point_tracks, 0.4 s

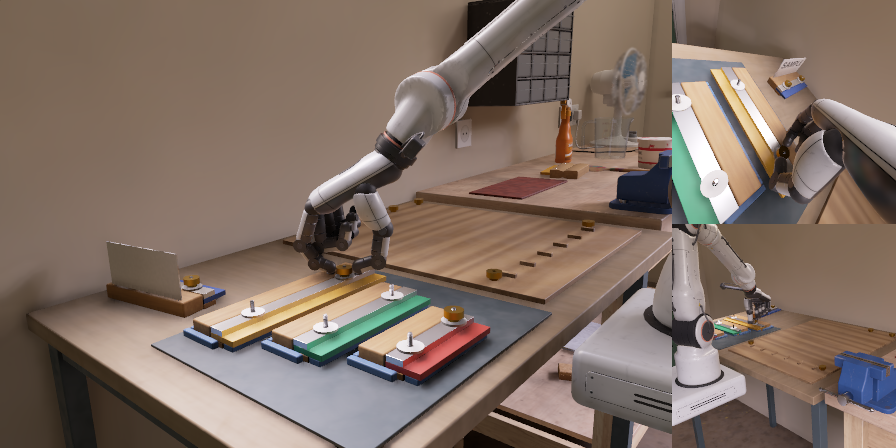R 13 78 873, 4 97 23, -97 -1 23, 12, tips 26 42 154, 25 88 157, 9 63 98, -14 59 88, -30 57 79. Camera 317, -4 -97 -24
0: (339.9, 196.9, 0.845)
1: (353.4, 273.4, 0.869)
2: (333.1, 272.8, 0.877)
3: (0.026, 0.042, 0.154)
4: (0.025, 0.088, 0.157)
5: (0.009, 0.063, 0.098)
6: (-0.014, 0.059, 0.088)
7: (-0.030, 0.057, 0.079)

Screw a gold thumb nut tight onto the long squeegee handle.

0: (339.8, 197.0, 0.845)
1: (351.3, 273.4, 0.870)
2: (335.1, 272.9, 0.876)
3: (0.007, 0.048, 0.155)
4: (0.042, 0.084, 0.157)
6: (-0.014, 0.059, 0.087)
